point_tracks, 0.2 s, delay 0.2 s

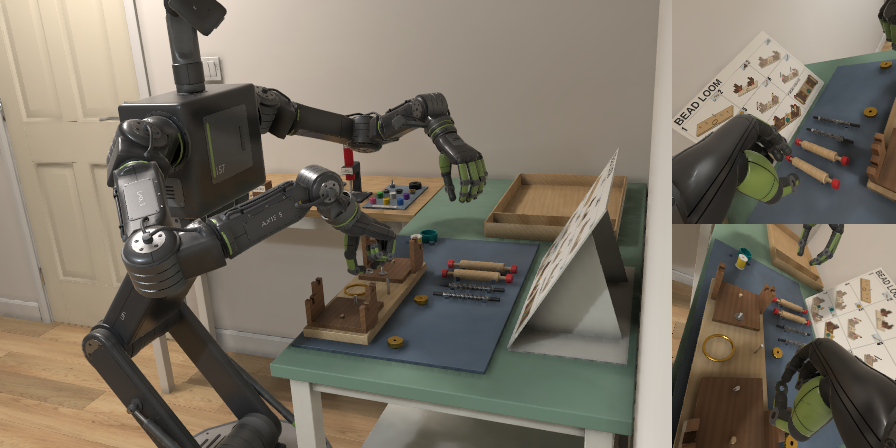R 65 92 1284, 9 95 31, 81 -25 54, 7, tips 18 30 107, 19 58 109, 7 44 67, -10 42 59, -21 41 54. L 268 -62 1497, 8 98 16, -48 -10 87, 24, tips 15 -27 124, 21 -66 125, 4 -66 125, -13 -67 122, -27 -69 109. Base. Camera 608, -9 -95 -31
0: (364.7, 211.0, 1.247)
1: (364.3, 273.9, 1.276)
2: (375.3, 269.8, 1.291)
3: (0.018, 0.030, 0.107)
4: (0.019, 0.058, 0.109)
5: (0.007, 0.044, 0.067)
6: (-0.010, 0.042, 0.059)
7: (-0.021, 0.041, 0.054)
10: (454.3, 139.8, 1.478)
11: (451.1, 194.2, 1.516)
12: (463.9, 195.4, 1.478)
13: (0.015, -0.027, 0.124)
14: (0.021, -0.066, 0.125)
15: (0.004, -0.066, 0.125)
16: (-0.013, -0.067, 0.122)
17: (-0.027, -0.069, 0.109)
base: (0.000, 0.000, 0.000)

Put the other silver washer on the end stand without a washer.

0: (351.5, 235.0, 1.291)
1: (352.7, 294.6, 1.323)
2: (360.8, 291.4, 1.334)
3: (0.018, 0.033, 0.105)
4: (0.020, 0.052, 0.106)
5: (0.007, 0.045, 0.065)
6: (-0.010, 0.043, 0.057)
7: (-0.022, 0.041, 0.053)
10: (454.1, 139.8, 1.478)
11: (450.9, 194.1, 1.516)
12: (463.7, 195.4, 1.478)
13: (0.015, -0.026, 0.124)
15: (0.004, -0.067, 0.125)
16: (-0.013, -0.066, 0.122)
